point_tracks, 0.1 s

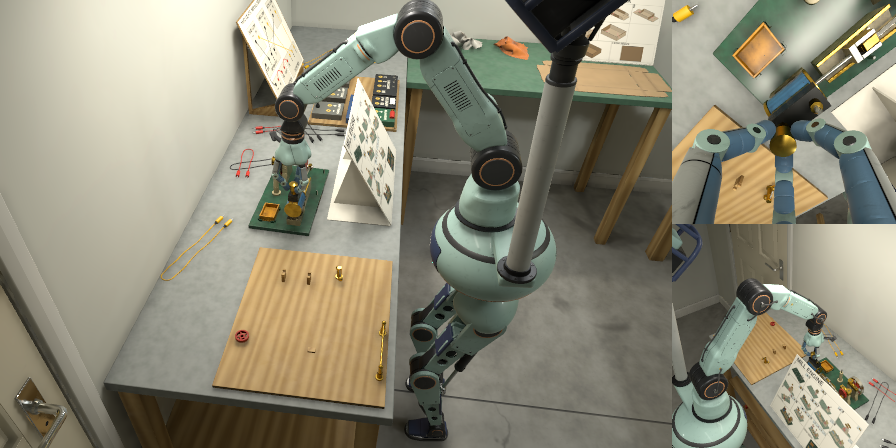R -117 -106 1429, -4 76 65, 99 -8 15, 18, tips 0 -18 147, 14 8 146, -15 9 146. Base. Camera 1853, 3 -76 -65
0: (292.1, 147.3, 1.352)
1: (285.8, 184.9, 1.426)
2: (299.6, 184.0, 1.432)
3: (0.000, -0.018, 0.147)
4: (0.014, 0.008, 0.146)
5: (-0.015, 0.009, 0.146)
base: (0.000, 0.000, 0.000)

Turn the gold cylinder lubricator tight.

0: (292.1, 147.2, 1.351)
1: (285.1, 184.9, 1.426)
2: (300.4, 183.8, 1.432)
3: (0.000, -0.021, 0.147)
4: (0.017, 0.010, 0.146)
5: (-0.017, 0.010, 0.146)
